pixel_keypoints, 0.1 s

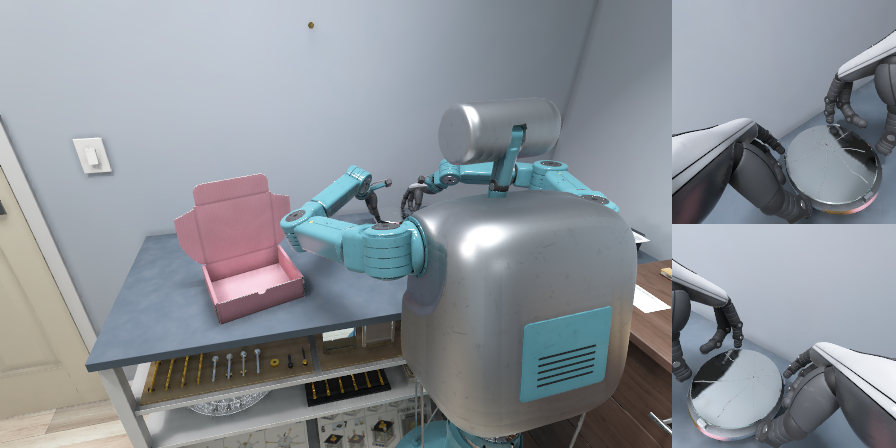R 260 -49 1313, -34 87 37, -22 -45 86, 46, tips 15 3 124, 15 90 125, 6 40 109. L 143 -38 1297, 36 80 47, 8 48 -87, 47, tips 15 -3 125, 15 -90 125, 5 -40 109. Base. Camera 644, -1 -88 -48

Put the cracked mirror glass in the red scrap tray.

R582436501t500500500i500500500m500500500 L530441502541489506539479499t500500500i500500500m500500499 B500500500
